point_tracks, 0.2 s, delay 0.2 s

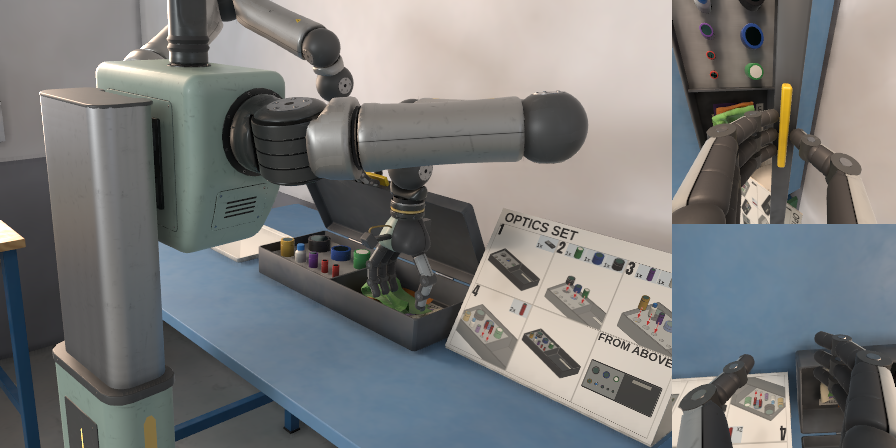R 120 125 1256, -3 95 30, -65 -24 72, 69, tips 0 -44 145, 23 43 147, 0 43 147, -23 43 147. L 81 -111 1538, 36 75 56, 68 -62 39, 14, tips 0 16 145, 23 -15 147, 0 -15 146, -23 -15 146. Base. Camera 647, 2 -95 -30
0: (405.2, 229.2, 1.220)
1: (419.5, 300.3, 1.224)
2: (384.1, 284.8, 1.288)
3: (0.000, -0.044, 0.145)
4: (0.023, 0.043, 0.147)
5: (0.000, 0.043, 0.147)
6: (-0.023, 0.043, 0.147)
10: (352.9, 128.3, 1.471)
11: (376.6, 168.5, 1.544)
12: (366.5, 177.5, 1.531)
13: (0.000, 0.016, 0.145)
14: (0.023, -0.015, 0.147)
15: (0.000, -0.015, 0.146)
16: (-0.023, -0.015, 0.146)
base: (0.000, 0.000, 0.000)

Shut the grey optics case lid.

0: (405.1, 229.1, 1.220)
1: (419.6, 300.3, 1.223)
2: (383.8, 284.6, 1.288)
3: (0.000, -0.045, 0.145)
10: (343.8, 136.2, 1.459)
11: (370.1, 173.8, 1.535)
12: (359.0, 184.6, 1.521)
13: (0.000, 0.018, 0.145)
14: (0.023, -0.017, 0.147)
15: (0.000, -0.017, 0.147)
16: (-0.023, -0.017, 0.147)
